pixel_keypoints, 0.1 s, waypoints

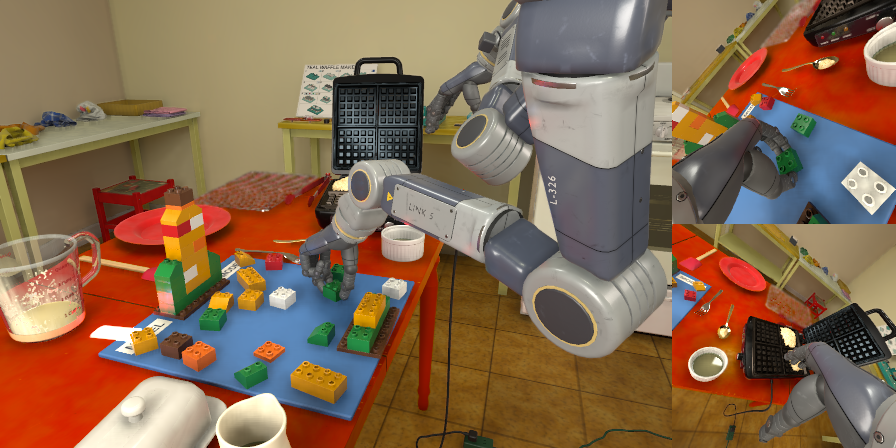R 247 -194 984, 3 93 35, -79 -20 59, 96, tips 15 -12 123, 21 106 124, 4 106 125, -13 107 122, -28 104 102. L -2 108 812, 3 94 35, 69 24 -69, 27, tips 15 -26 124, 24 -67 125, 7 -67 125, -10 -40 65, -21 -39 59. Base. Camera 414, -2 -93 -35

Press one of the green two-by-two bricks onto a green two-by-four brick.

R622268499645362499593355499 L496493499504595506492587492t505458481i497521492m499520490r500500497l501500498 B500500500
